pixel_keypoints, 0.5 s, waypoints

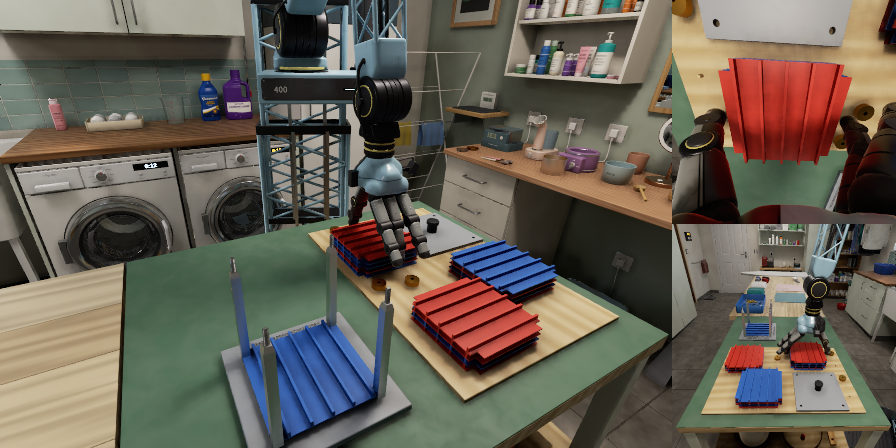R 84 23 765, 0 90 44, 46 39 -80, 152, tips 0 -92 176, 30 124 157, 0 91 178, -30 123 159. Base. Camera 413, 1 -90 -44

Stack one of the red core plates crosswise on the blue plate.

R540436500519493496560539505t500506500m500492500r500502498 B501500500
